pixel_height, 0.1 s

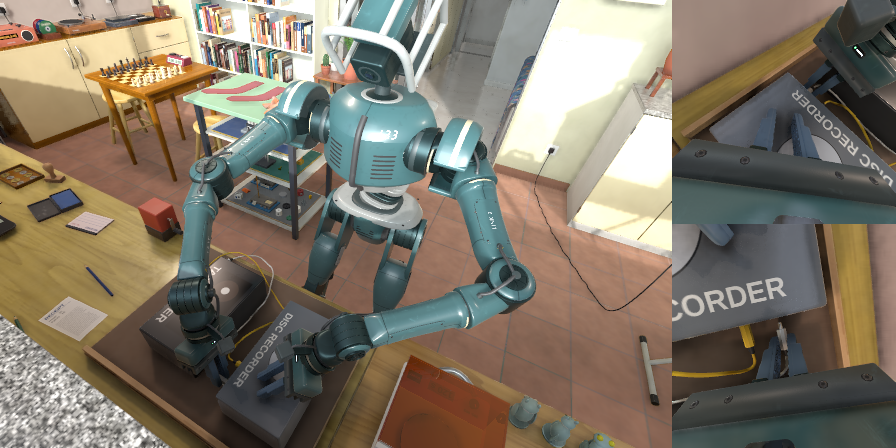R -208 714 316, 16 95 -28, -47 -18 -86, 11. L -103 656 278, -73 67 -11, -14 0 99, 22. Base. Camera 767, 3 66 75, 100 -5 0

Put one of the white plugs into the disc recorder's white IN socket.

R221378051501500500489 L268388083502500494500 B500500500
